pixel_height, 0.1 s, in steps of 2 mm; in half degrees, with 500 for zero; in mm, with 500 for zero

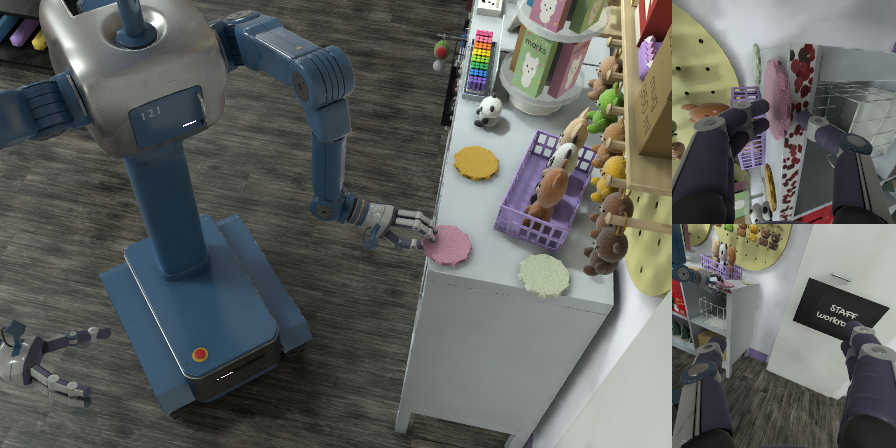R -397 1092 526, 99 14 0, 5 -34 -94, 126, tips 0 -75 146, 12 74 147, -12 74 147. L 213 1259 908, 92 31 -22, -30 95 7, 30, tips 0 23 145, 12 -24 146, -12 -24 146. Camera 2216, 1 80 60, 100 -1 0

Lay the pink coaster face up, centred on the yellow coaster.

R092362562i500500500m500500500 L425238479499500496494t500496499i500503500m500503500
